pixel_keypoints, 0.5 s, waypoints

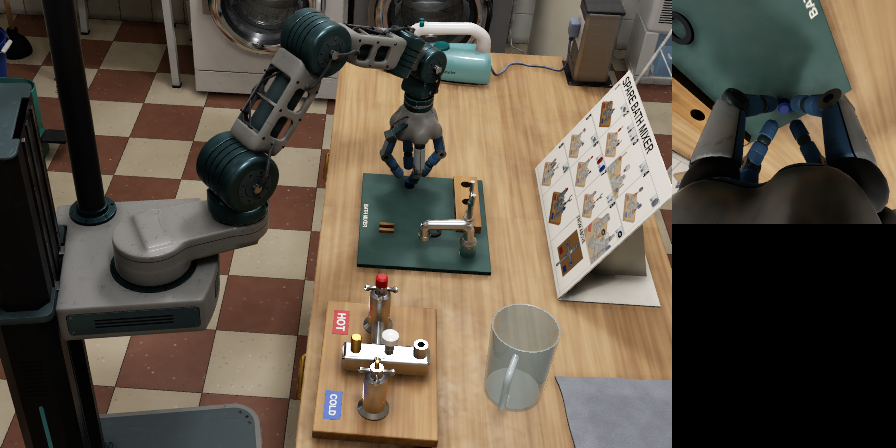R 159 -115 1995, -4 78 63, -14 -63 77, 31, tips 0 -25 157, 25 0 158, 0 25 157, -25 0 157. Base. Camera 1221, 3 -77 -63

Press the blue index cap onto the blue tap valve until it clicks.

R578363508575441509570423506t500501500i500500500m500500500r500500500 B500500500
